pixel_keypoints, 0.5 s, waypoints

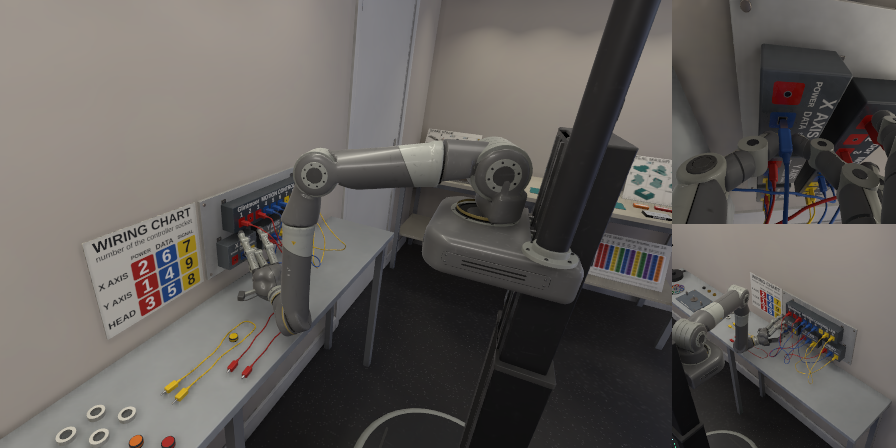R -266 111 1131, -55 -49 67, 11 -84 -53, 6, tips 0 -15 175, 30 96 176, 0 14 177, -30 95 176. Base. Camera 1523, 6 -91 -41

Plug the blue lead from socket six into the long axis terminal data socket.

R428582505413552502413546507t500529484m500456472r500500500 B500500500
